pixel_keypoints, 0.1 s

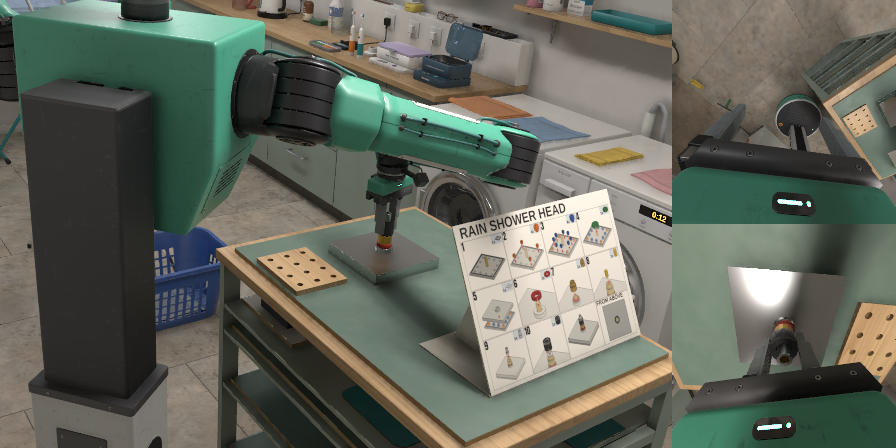R 112 5 1821, -7 91 41, -65 27 -71, 35. L -437 -394 1858, -7 91 41, 96 17 -22, 110. Base. Camera 837, 7 -91 -41

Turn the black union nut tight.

R554427500558496503539508497 L309164500 B500500500
